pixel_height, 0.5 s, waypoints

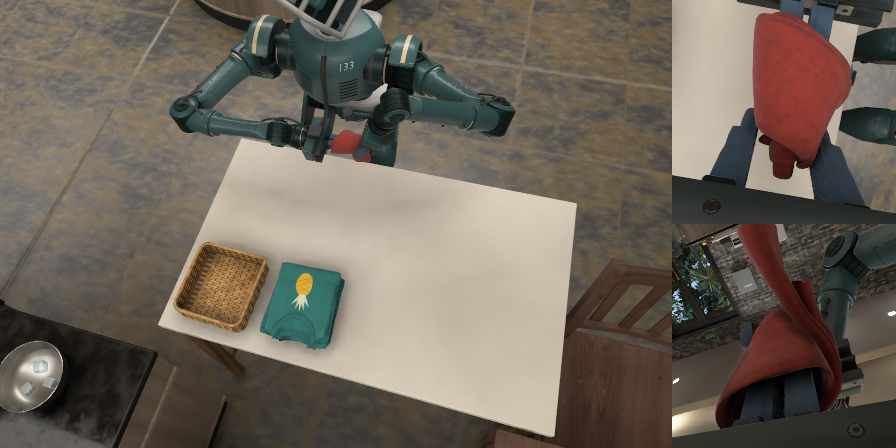R -47 1096 801, 96 -7 -29, 28 -11 95, 4. L -25 1105 797, -40 91 12, 29 0 96, 36. Base. Camera 1407, -7 88 46, 100 8 0

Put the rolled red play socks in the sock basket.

R352143310500499500498 L363146302500499500514 B500500500
